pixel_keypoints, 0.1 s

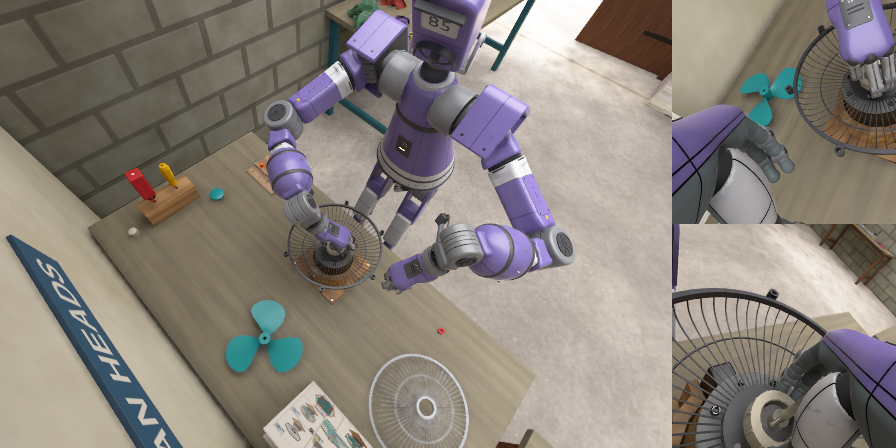R -3 67 983, -9 50 86, 98 22 -3, 46, tips 14 16 124, 24 77 125, 6 76 125, -10 40 61. L 174 143 808, 17 44 88, 96 -26 -6, 46, tips 15 -16 124, 24 -77 126, 6 -77 126, -10 -40 66. Base. Camera 1040, 8 -50 -86

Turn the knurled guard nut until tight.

R502502502492523507504537496t503524495i499487498m500488497r500500498 L568559500580577500552588501t500500500i500500500m500500500r500500499 B500500500
